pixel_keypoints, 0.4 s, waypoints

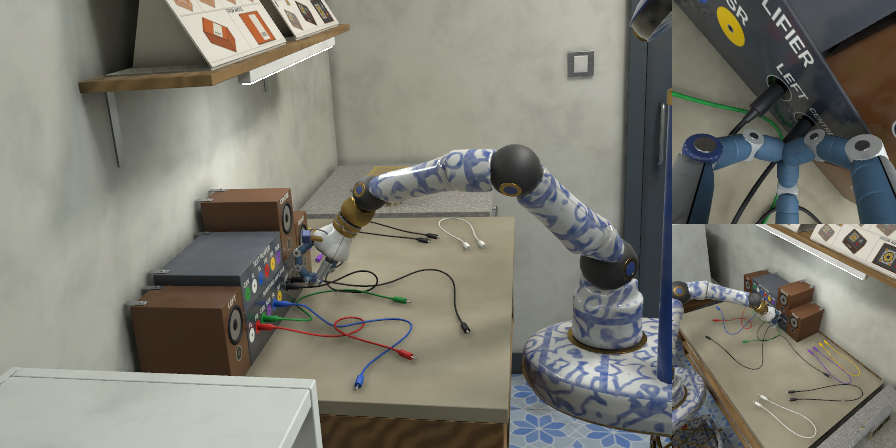R -68 124 1719, -56 75 36, -12 -50 86, 0, tips 0 -7 133, 5 4 130, -6 7 134. Base. Camera 687, -8 -95 -30

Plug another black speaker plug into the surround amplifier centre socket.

R499522499470591493468573506t500485500i512507503m487503498 B500500500
